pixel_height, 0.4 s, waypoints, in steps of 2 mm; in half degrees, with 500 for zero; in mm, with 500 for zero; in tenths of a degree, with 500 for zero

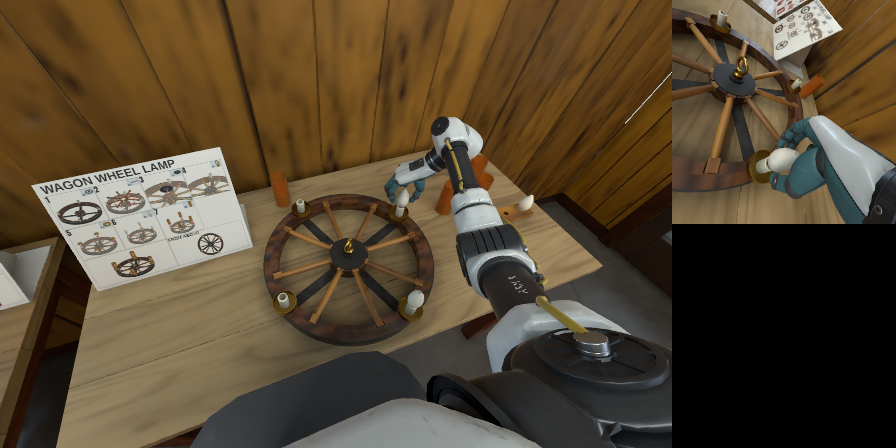R 197 590 563, -1 100 3, -100 -1 9, 37, tips 15 20 124, 24 73 125, 6 73 125, -10 40 66, -22 39 59. Base. Camera 1503, 0 78 62, 100 0 0

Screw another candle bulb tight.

R402197457500466500499t499499500i500500500m500500500r500500500l500500500 B500500500
